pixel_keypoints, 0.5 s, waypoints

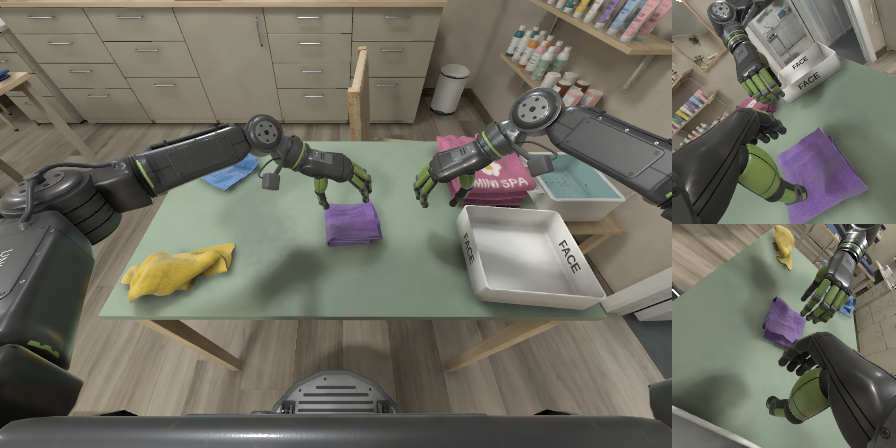R 229 -50 566, 5 62 78, -100 -4 9, 45, tips 15 17 124, 21 77 125, 4 77 125, -13 77 122, -28 79 110. L 21 -54 584, 29 59 76, -96 19 22, 78, tips 15 0 125, 21 -93 125, 4 -94 125, -12 -94 122, -28 -94 107. Base. Head 0 52. Camera 521, 0 -61 -79

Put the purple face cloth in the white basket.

R559398501571464496544466501t500501500i500498500m500498500r500499500l500499500 L445398457447468458483456480t500493500i500510500m500510500r500508500l500508502 B500500500
